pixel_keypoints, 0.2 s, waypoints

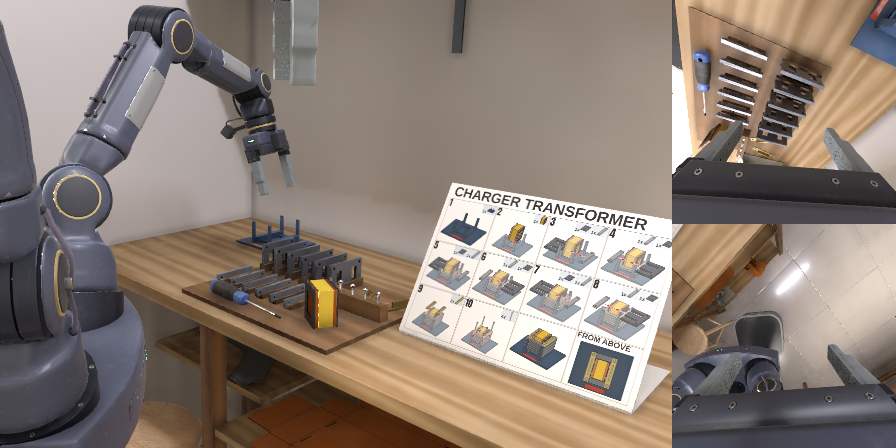R -39 -141 598, -3 97 25, 20 25 -95, 110. L -131 -85 1467, 24 96 10, 44 -20 87, 104. Base. Camera 493, 3 -97 -25

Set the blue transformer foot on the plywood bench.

R458100500 L421379533444445541431461537 B500500500
